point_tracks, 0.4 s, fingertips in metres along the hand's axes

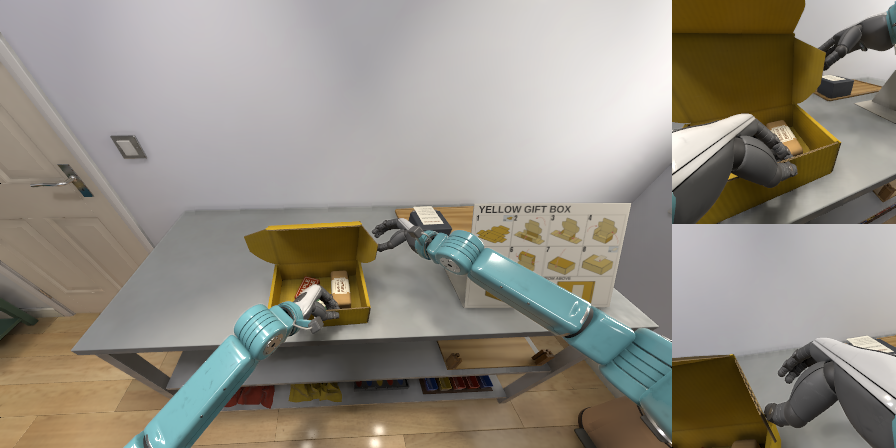R 111 43 620, -77 33 55, 25 -64 73, 42, tips 14 19 124, 21 76 125, 4 76 125. L -3 223 568, 63 57 53, 5 64 -76, 0, tips 15 -41 124, 20 -52 125, 3 -52 124. Base. Camera 602, 0 -77 -63
0: (417.1, 224.5, 0.555)
1: (373.7, 246.6, 0.598)
2: (376.3, 231.1, 0.643)
3 thumb: (0.014, 0.019, 0.124)
4 index: (0.021, 0.076, 0.125)
5 middle: (0.004, 0.076, 0.125)
10: (300.3, 291.6, 0.505)
11: (334.0, 314.8, 0.561)
12: (333.6, 307.4, 0.576)
13 thumb: (0.015, -0.041, 0.124)
14 index: (0.020, -0.052, 0.125)
15 middle: (0.003, -0.052, 0.124)
base: (0.000, 0.000, 0.000)

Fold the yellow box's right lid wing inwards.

0: (398.8, 220.8, 0.588)
1: (360.3, 248.5, 0.591)
2: (357.9, 234.7, 0.648)
3 thumb: (0.018, 0.015, 0.125)
10: (301.2, 294.2, 0.512)
11: (333.9, 317.7, 0.567)
12: (333.5, 310.2, 0.583)
13 thumb: (0.018, -0.070, 0.109)
14 index: (0.020, -0.032, 0.115)
15 middle: (0.004, -0.043, 0.120)
